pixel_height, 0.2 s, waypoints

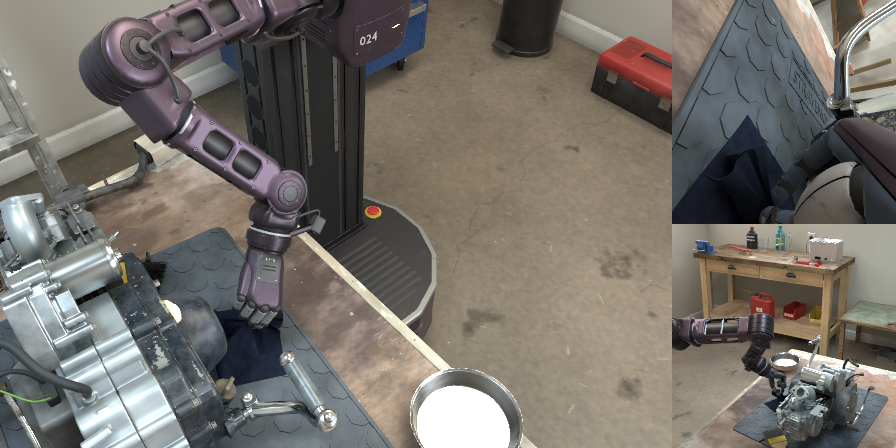R -134 799 544, -42 91 -8, 17 -1 -99, 0, tips 13 32 103, 15 45 104, 5 37 53, -8 35 48, -18 35 43. Camera 851, -1 74 68, 100 1 0

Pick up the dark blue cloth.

R250298098500500500500t501503499i500497499m500500500r499501499l500500500
